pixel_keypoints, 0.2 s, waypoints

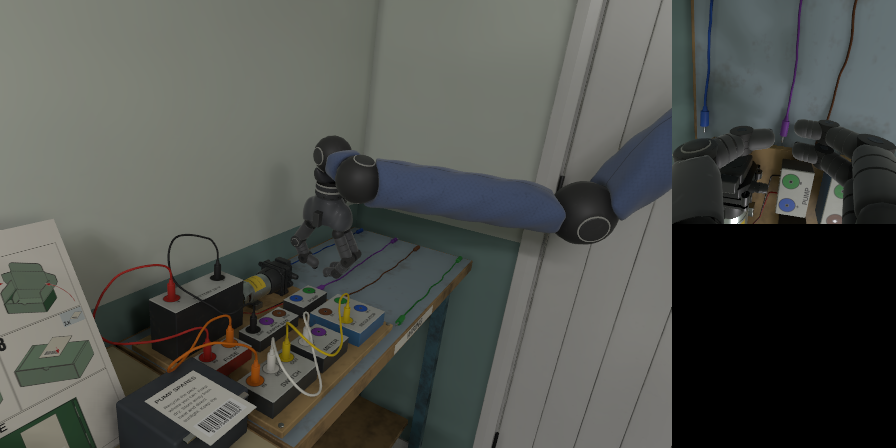R -31 101 1014, -9 91 41, 87 27 -40, 21, tips 0 -22 159, 15 21 160, -15 21 160. Base. Camera 1304, 8 -94 -33

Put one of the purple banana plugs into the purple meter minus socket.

R489502521479573511491579512t500500500i500501500m500500500 B500500500
